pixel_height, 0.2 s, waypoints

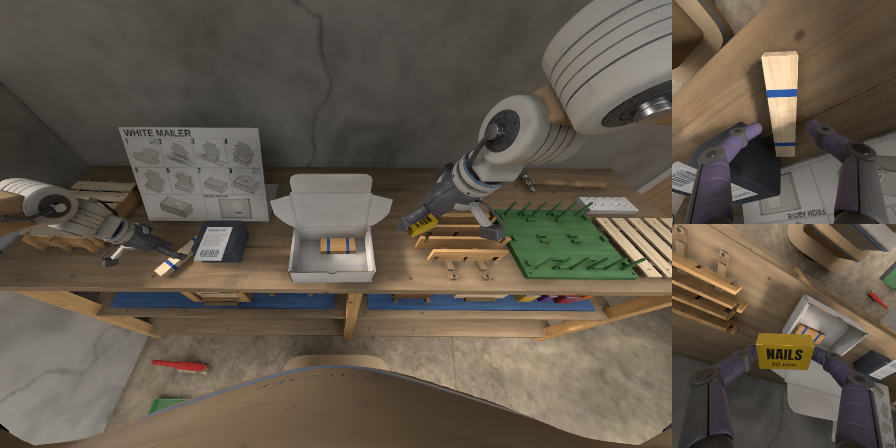R 168 349 278, -13 96 27, -90 0 -43, 56, tips 0 -36 146, 0 36 146. L -478 575 345, 16 96 25, -85 0 53, 51, tips 0 34 146, 0 -34 147. Base. Head 0 52. Camera 620, 0 79 61, 100 0 0

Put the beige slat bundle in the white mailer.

R419220271500500500485t500505499i500492499 L179251027500500500500t500500500i500500500
